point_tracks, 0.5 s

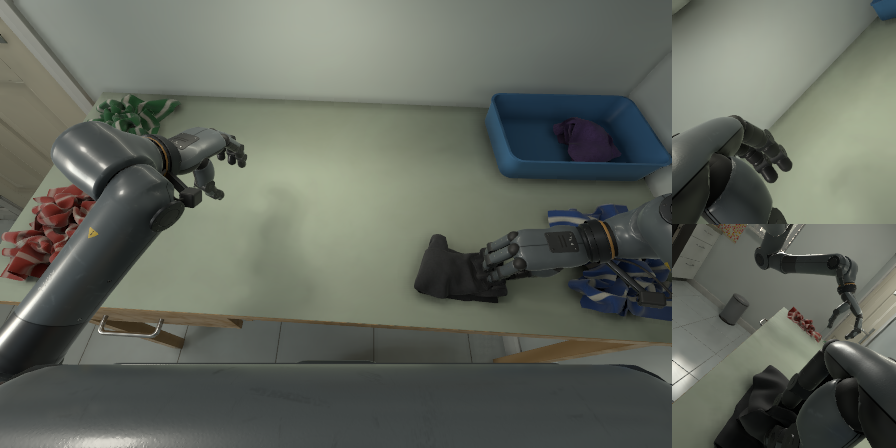R 284 90 544, -35 45 82, -94 -20 -29, 2, tips 17 31 122, 24 49 124, 6 49 125, -13 48 121. L -198 -87 554, 6 36 93, -34 88 -32, 54, tips 17 -11 123, 27 -82 125, 6 -82 124, -16 -82 121. Base. Head 0 60. Camera 1369, 0 -50 -87
0: (558.0, 247.7, 0.445)
1: (498.6, 274.2, 0.547)
2: (489.0, 272.3, 0.541)
3: (0.017, 0.031, 0.122)
4: (0.024, 0.049, 0.124)
5: (0.006, 0.049, 0.125)
6: (-0.013, 0.048, 0.121)
10: (193.7, 133.3, 0.442)
11: (216.7, 192.4, 0.542)
12: (235.3, 158.3, 0.566)
13: (0.017, -0.011, 0.123)
14: (0.027, -0.082, 0.125)
15: (0.006, -0.082, 0.124)
16: (-0.016, -0.082, 0.121)
base: (0.000, 0.000, 0.000)
head: (0.000, 1.051)

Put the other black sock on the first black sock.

0: (557.9, 252.3, 0.455)
1: (497.7, 277.2, 0.556)
2: (489.3, 275.5, 0.549)
3: (0.019, 0.055, 0.114)
4: (0.023, 0.031, 0.116)
5: (0.006, 0.040, 0.120)
14: (0.026, -0.082, 0.124)
15: (0.006, -0.081, 0.124)
head: (0.000, 1.050)
